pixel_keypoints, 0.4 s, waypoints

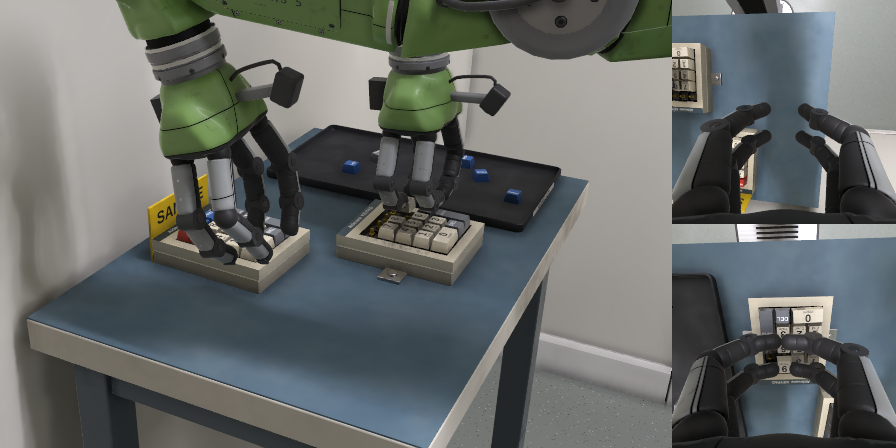R 90 -18 946, 6 91 41, -44 39 -81, 0, tips 18 -10 128, 18 5 127, -18 13 131, -18 -13 131. L -67 9 769, 30 87 39, -42 49 -77, 30, tips 18 23 146, 18 -23 147, -18 -23 147, -18 23 147. Base. Camera 452, 2 -90 -44

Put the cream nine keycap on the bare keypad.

R581319503588477504580488504t500499500i500500500m500492496r500508496 L370321501407534503432495498t500500500i500500500m500500500r500500500 B500500500
